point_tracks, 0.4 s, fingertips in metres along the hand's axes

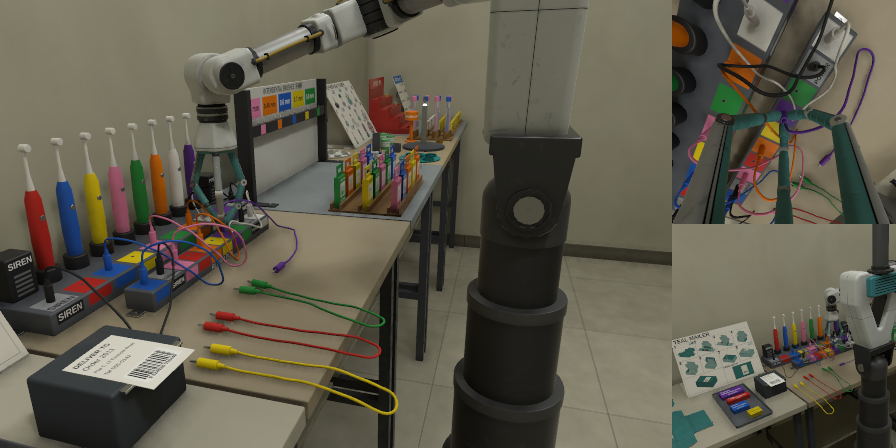R -236 -8 1079, 2 95 31, 95 8 -29, 8, tips 0 -10 198, 9 6 198, -9 5 198. Base. Camera 391, -1 -95 -31
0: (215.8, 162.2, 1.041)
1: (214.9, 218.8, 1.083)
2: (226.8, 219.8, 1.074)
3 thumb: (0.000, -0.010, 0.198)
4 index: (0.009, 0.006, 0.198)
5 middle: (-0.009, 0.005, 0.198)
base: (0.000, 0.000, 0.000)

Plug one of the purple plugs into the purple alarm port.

0: (216.3, 164.8, 1.043)
1: (216.9, 221.4, 1.083)
2: (225.5, 222.1, 1.077)
3 thumb: (0.000, 0.000, 0.195)
4 index: (-0.005, -0.003, 0.193)
5 middle: (0.005, -0.002, 0.193)
